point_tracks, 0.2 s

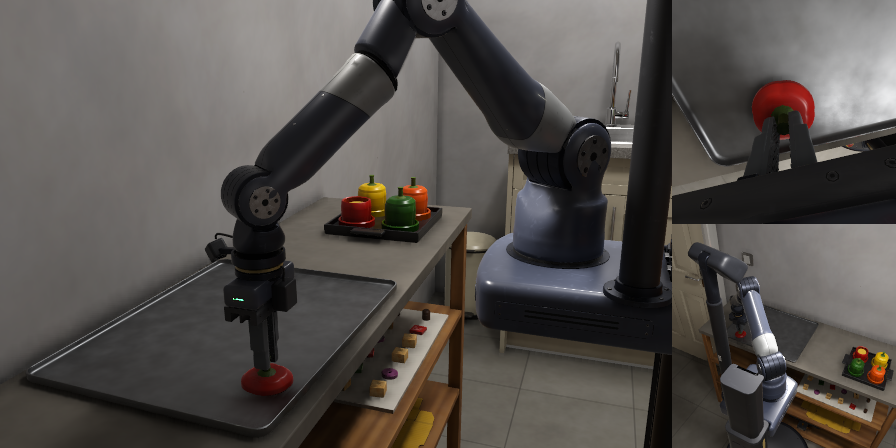R -95 179 866, 3 96 29, 38 -28 88, 12. Base. Camera 461, -3 -96 -28
0: (258.9, 272.2, 0.832)
1: (259.2, 360.7, 0.852)
2: (270.5, 349.8, 0.880)
base: (0.000, 0.000, 0.000)

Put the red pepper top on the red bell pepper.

0: (258.2, 256.2, 0.828)
1: (258.8, 345.0, 0.850)
2: (269.3, 335.4, 0.876)
